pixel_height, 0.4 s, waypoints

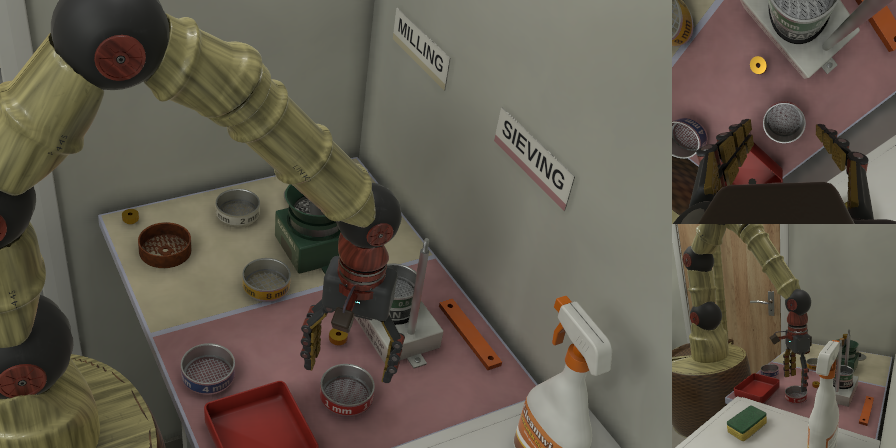R 87 1012 900, -1 100 0, 96 1 -26, 100. Camera 1088, 4 64 77, 100 -7 0

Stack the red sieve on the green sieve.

R348375047500500500500
